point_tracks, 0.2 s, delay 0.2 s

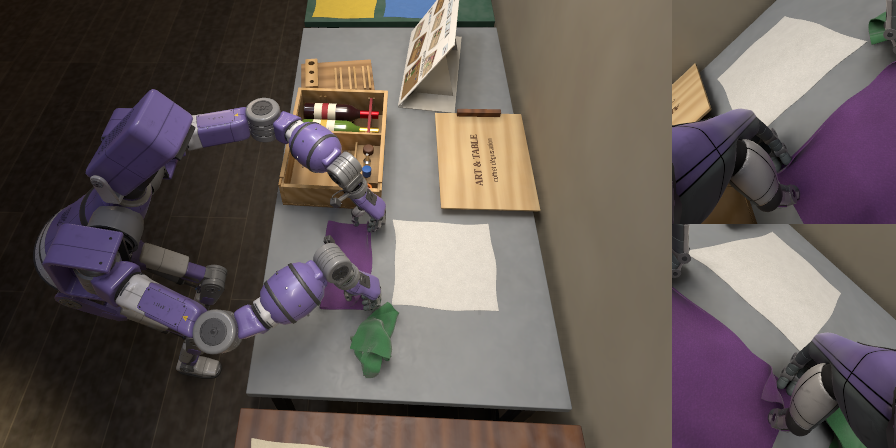R 55 191 1291, -20 56 80, 98 7 19, 26, tips 15 26 124, 21 67 126, 4 67 125, -13 68 122. L 79 3 1418, -20 50 84, -95 -29 -5, 26, tips 15 -26 124, 21 -67 125, 4 -67 125, -12 -68 122. Base. Camera 1202, -4 -56 -83
0: (368.0, 274.6, 1.195)
1: (347.8, 296.2, 1.287)
2: (364.9, 297.0, 1.296)
3: (0.015, 0.026, 0.124)
4: (0.021, 0.067, 0.126)
5: (0.004, 0.067, 0.125)
6: (-0.013, 0.068, 0.122)
10: (373.9, 201.6, 1.317)
11: (355.2, 221.8, 1.417)
12: (370.6, 226.6, 1.419)
13: (0.015, -0.026, 0.124)
14: (0.021, -0.067, 0.125)
15: (0.004, -0.067, 0.125)
16: (-0.012, -0.068, 0.122)
base: (0.000, 0.000, 0.000)

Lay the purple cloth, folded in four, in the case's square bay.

0: (368.0, 273.3, 1.190)
1: (347.0, 295.1, 1.281)
2: (365.6, 296.0, 1.291)
3: (0.015, 0.024, 0.124)
4: (0.021, 0.069, 0.126)
5: (0.004, 0.069, 0.125)
6: (-0.013, 0.070, 0.122)
10: (374.0, 200.1, 1.311)
11: (354.5, 220.4, 1.411)
12: (371.2, 225.5, 1.414)
13: (0.015, -0.024, 0.124)
14: (0.021, -0.069, 0.125)
15: (0.004, -0.069, 0.125)
16: (-0.012, -0.070, 0.122)
